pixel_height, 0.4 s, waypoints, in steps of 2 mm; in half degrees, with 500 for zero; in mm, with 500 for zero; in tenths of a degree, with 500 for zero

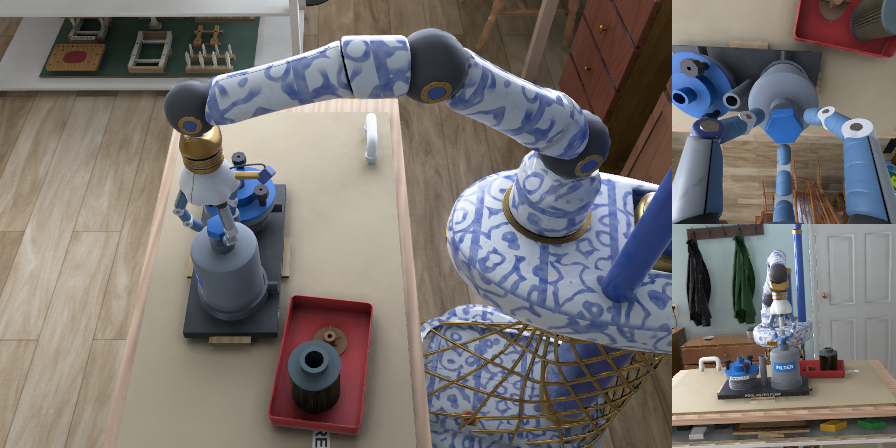R -196 830 658, 0 100 0, -46 0 -89, 51, tips 0 -33 147, 29 17 146, -29 17 147. Base. Camera 1874, 0 78 62, 100 0 0

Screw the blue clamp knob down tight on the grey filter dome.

R217223522500398501501i500500500m500500500
